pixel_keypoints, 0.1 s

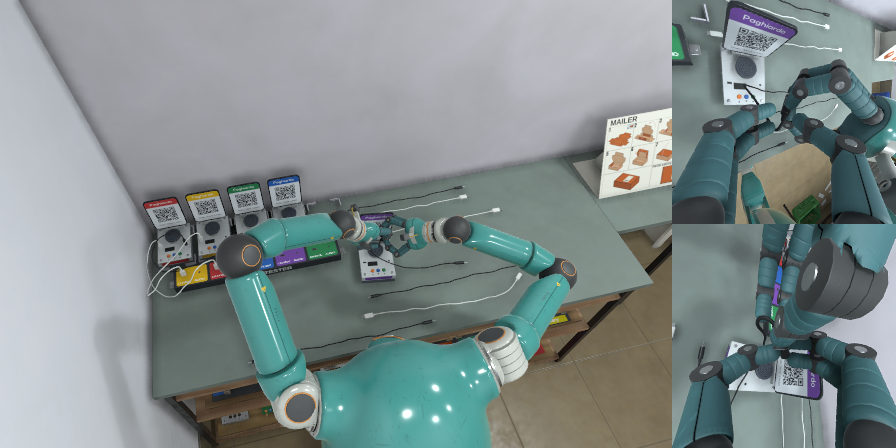R 138 39 1393, -78 10 62, -18 -98 -7, 5, tips 0 -12 129, 12 9 130, -12 11 131. L 125 46 1360, 48 19 86, 85 -33 -40, 18, tips 0 18 145, 12 -17 147, -12 -17 146. Base. Camera 1388, -1 -59 -80

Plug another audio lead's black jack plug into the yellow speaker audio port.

R581513500546522499545514500t500502499i500499499m500496497 L525512501550519500535526502t500500500i500499500m500500500
